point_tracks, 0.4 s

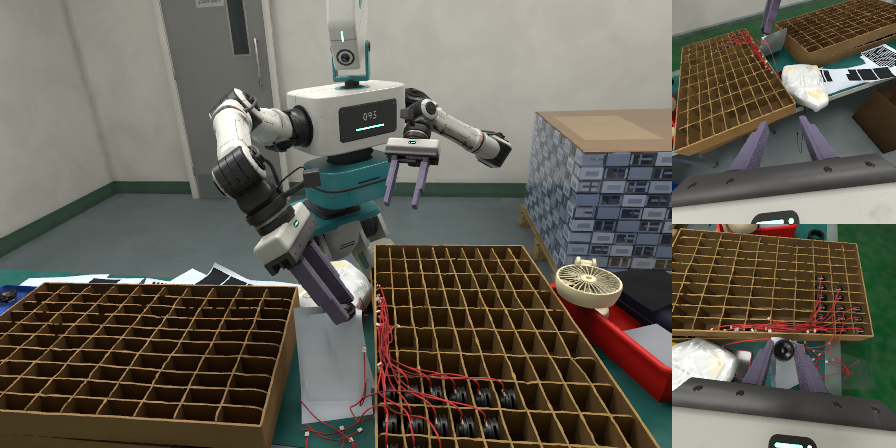R 9 129 691, 57 78 25, -19 42 -89, 39. L 157 -54 1052, -26 91 -33, -91 -12 39, 58. Camera 554, -6 -91 -41
0: (295.4, 246.3, 0.662)
1: (343.6, 294.3, 0.717)
2: (336.9, 316.1, 0.665)
10: (410.2, 157.6, 1.091)
11: (384.7, 199.1, 1.067)
12: (416.0, 202.2, 1.037)

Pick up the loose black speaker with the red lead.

0: (292.6, 237.6, 0.649)
1: (342.0, 288.4, 0.700)
2: (336.1, 306.8, 0.656)
